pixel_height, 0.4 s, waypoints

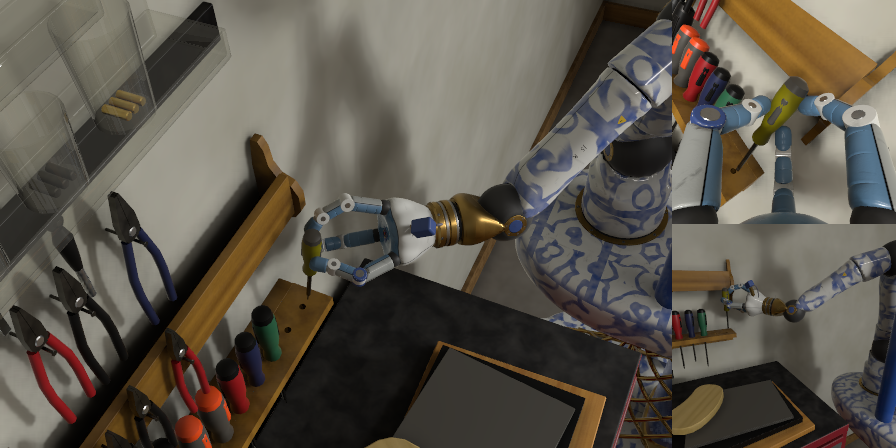R -94 789 638, -96 -11 -25, -22 -17 96, 30, tips 0 -23 146, 20 12 145, -19 10 144. Camera 1118, -7 76 65, 100 9 0

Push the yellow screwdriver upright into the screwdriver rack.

R309251319499500498485t500511496i499492498m501494499
